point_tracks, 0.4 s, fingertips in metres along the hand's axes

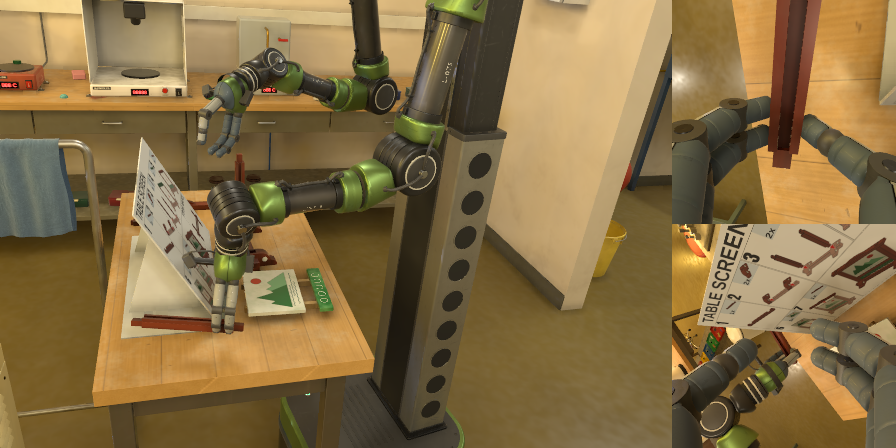R -264 -168 1199, -37 91 -15, 33 29 90, 38, tips 0 -28 145, 12 27 147, -12 27 147. L -208 183 1058, -13 98 16, -10 -17 98, 16, tips 0 18 144, 12 -15 146, -12 -15 146. Base. Camera 721, 8 -89 -45
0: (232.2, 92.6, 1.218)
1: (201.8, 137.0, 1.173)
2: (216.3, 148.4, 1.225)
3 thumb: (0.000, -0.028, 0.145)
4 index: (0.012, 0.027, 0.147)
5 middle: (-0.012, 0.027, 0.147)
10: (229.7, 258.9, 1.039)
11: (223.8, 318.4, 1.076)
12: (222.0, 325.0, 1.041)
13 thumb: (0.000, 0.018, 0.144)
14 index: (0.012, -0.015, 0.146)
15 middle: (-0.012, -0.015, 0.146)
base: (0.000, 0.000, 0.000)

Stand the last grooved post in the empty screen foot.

0: (232.3, 92.5, 1.218)
1: (202.0, 137.0, 1.173)
2: (216.4, 148.3, 1.225)
3 thumb: (0.000, -0.028, 0.146)
4 index: (0.012, 0.027, 0.146)
10: (228.0, 251.3, 1.041)
11: (214.3, 316.6, 1.035)
12: (211.4, 316.8, 1.014)
13 thumb: (0.000, -0.008, 0.131)
14 index: (0.012, 0.007, 0.137)
15 middle: (-0.012, 0.006, 0.137)
